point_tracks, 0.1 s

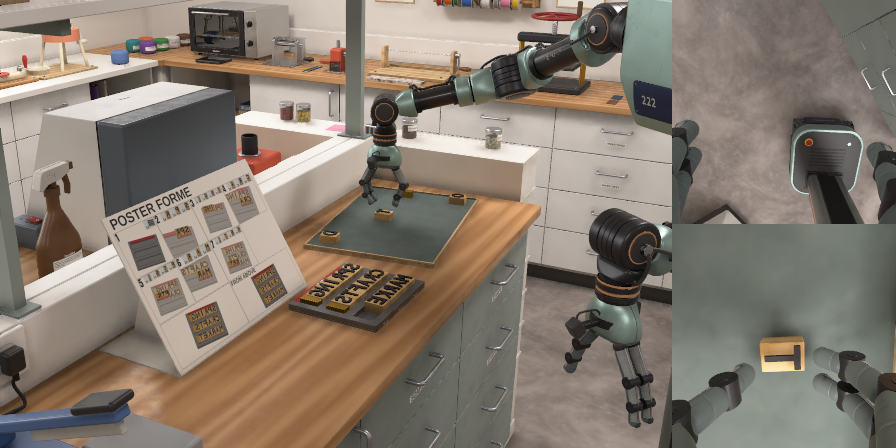R 122 -64 2112, 0 93 36, -90 -15 42, 45, tips 0 -32 145, 12 31 146, -12 30 147. L 391 239 1201, 0 93 36, -41 -33 85, 126, tips 0 75 145, 12 -74 147, -12 -74 147. Base. Camera 760, 0 -93 -36
0: (383.6, 152.9, 2.070)
1: (394.5, 200.0, 2.099)
2: (371.2, 196.4, 2.126)
3: (0.000, -0.032, 0.145)
4: (0.012, 0.031, 0.146)
5: (-0.012, 0.030, 0.147)
10: (613.2, 313.3, 1.158)
11: (570.5, 363.4, 1.263)
12: (639.8, 413.3, 1.139)
13: (0.000, 0.075, 0.145)
14: (0.012, -0.074, 0.147)
15: (-0.012, -0.074, 0.147)
base: (0.000, 0.000, 0.000)

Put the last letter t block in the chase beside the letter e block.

0: (384.1, 159.1, 2.074)
1: (395.6, 206.0, 2.102)
2: (371.1, 202.2, 2.131)
3: (0.000, -0.033, 0.145)
4: (0.012, 0.032, 0.146)
5: (-0.012, 0.032, 0.147)
